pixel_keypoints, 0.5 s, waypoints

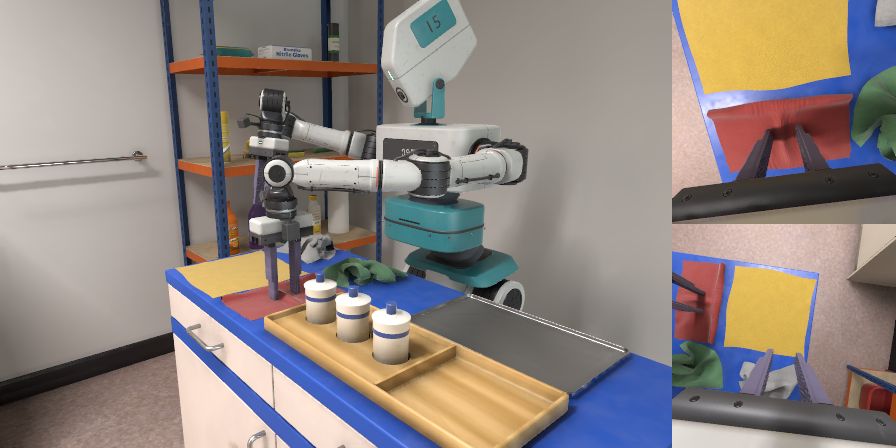R -193 -59 1286, -12 98 13, -60 -18 78, 40. L -111 144 1054, 1 97 24, 79 -16 59, 42. Base. Camera 404, -1 -97 -24

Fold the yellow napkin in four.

R431397500 L446520501457596497439604505 B500500500
